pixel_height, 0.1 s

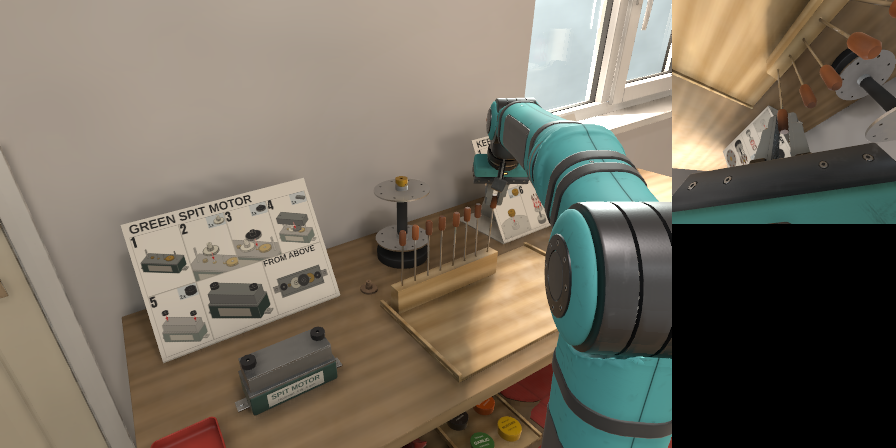R 328 440 921, 4 91 40, -99 -2 16, 14. Base. Camera 651, -4 46 89, 100 8 0

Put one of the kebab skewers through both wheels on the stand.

R495176265500500500486 B500500500
